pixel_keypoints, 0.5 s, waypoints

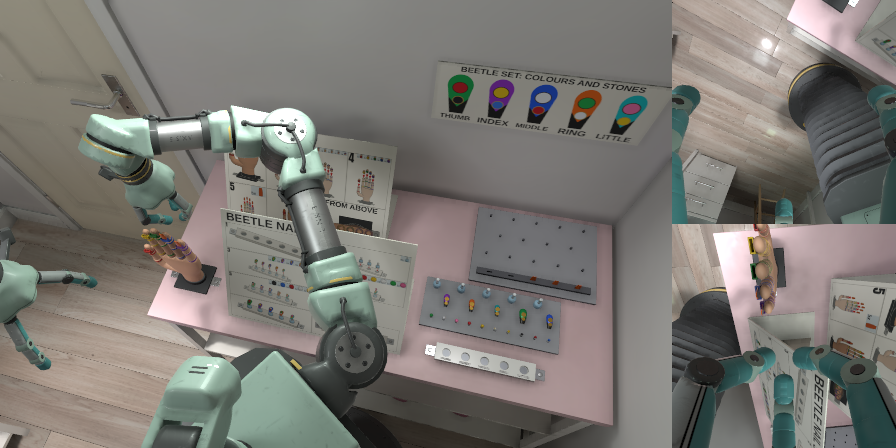R -322 -22 997, 14 46 88, 74 -64 21, 18, tips 0 -17 147, 15 9 147, -15 8 147. L -478 149 827, 8 49 87, 73 -62 28, 142, tips 0 82 147, 71 -41 147, -71 -41 147. Base. Camera 1149, -8 -49 -87

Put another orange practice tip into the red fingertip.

R409394517423450518437446506t500500500i500501499m500500500 L164591501255584501168683500 B500500500
